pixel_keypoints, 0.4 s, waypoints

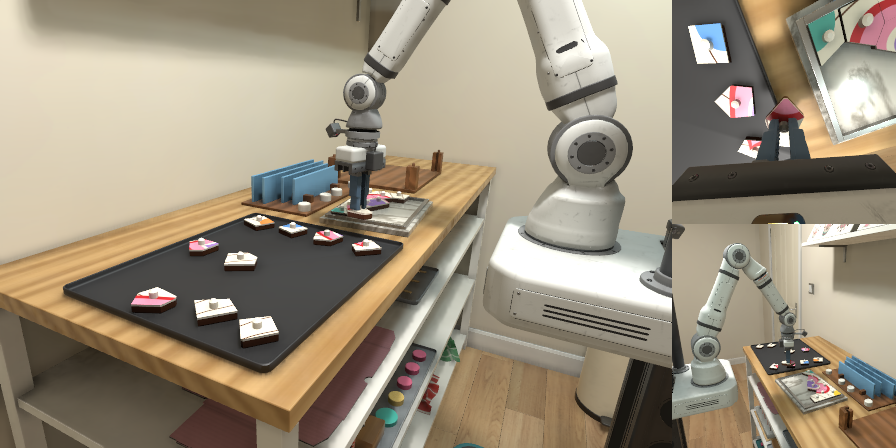R 47 -44 916, -4 95 31, 67 -20 72, 11. Base. Camera 1200, 4 -95 -31

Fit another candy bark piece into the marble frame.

R527377577520456585528456565 B500500500
